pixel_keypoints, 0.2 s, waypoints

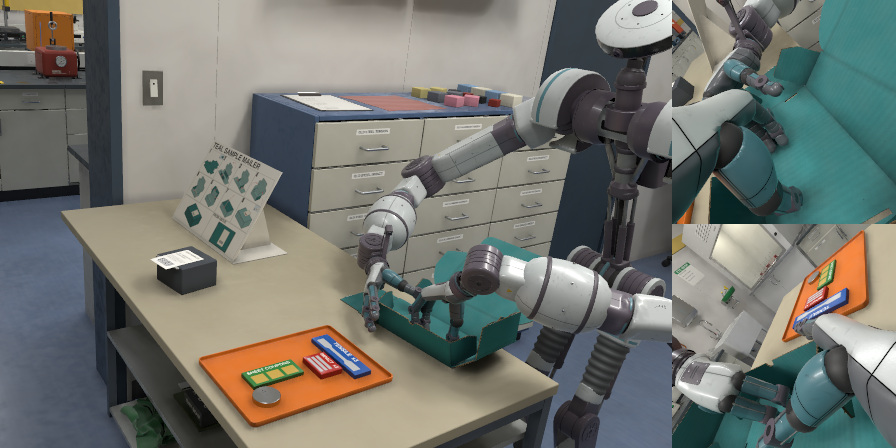R 176 200 1560, 70 48 -54, -70 30 -65, 119, tips 21 -9 153, 34 168 130, 6 177 137. L 239 263 1529, -9 94 34, 59 32 -74, 62, tips 21 -17 153, 30 -99 155, 6 -100 154. Base. Camera 759, 9 -94 -33

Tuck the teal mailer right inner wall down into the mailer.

R530567509582590505544620508t500500500i503506493m500502498 L605605503609682505586661501t501497500i500499500m500499501 B500500500
